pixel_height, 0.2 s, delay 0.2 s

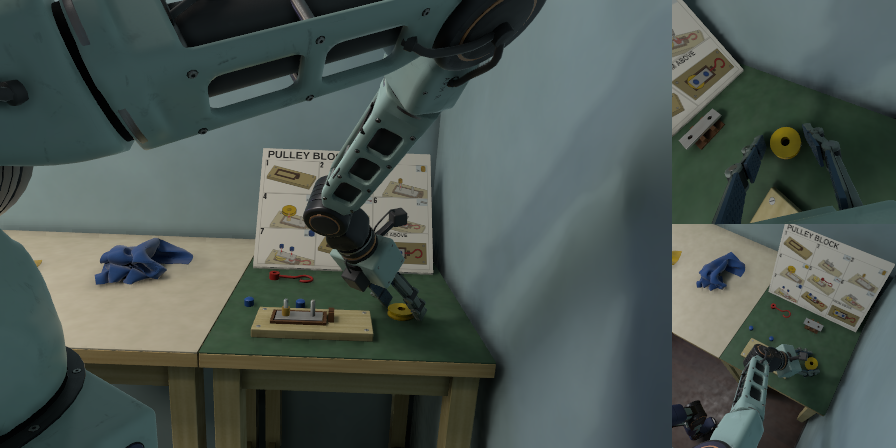R 131 338 741, 48 74 48, 71 -1 -70, 65. Base. Camera 364, 1 25 97, 100 -4 0

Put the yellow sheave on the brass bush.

R399302026501500500476 B500500500
